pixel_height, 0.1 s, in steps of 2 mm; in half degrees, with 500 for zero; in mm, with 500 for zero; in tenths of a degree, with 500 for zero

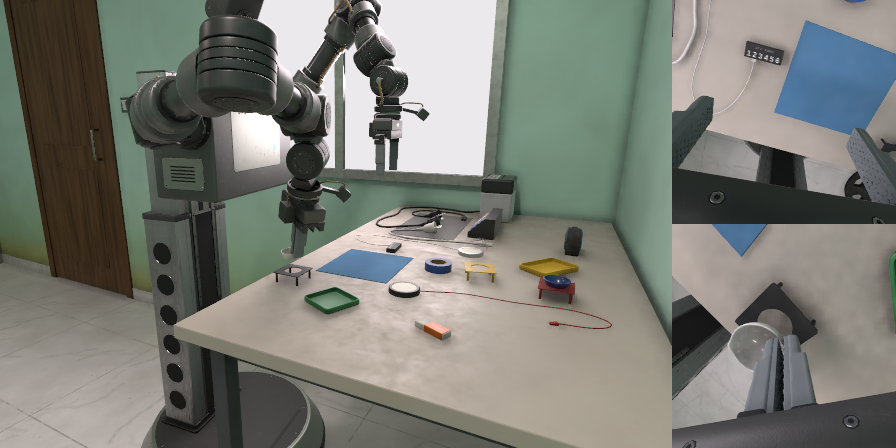R -83 263 851, -15 96 23, 50 28 -82, 3. L 130 113 1069, 0 100 0, -38 0 -93, 110. Base. Camera 1140, 0 24 97, 100 0 0

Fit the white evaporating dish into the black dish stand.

R296259427500500500501 L386167513 B500500500
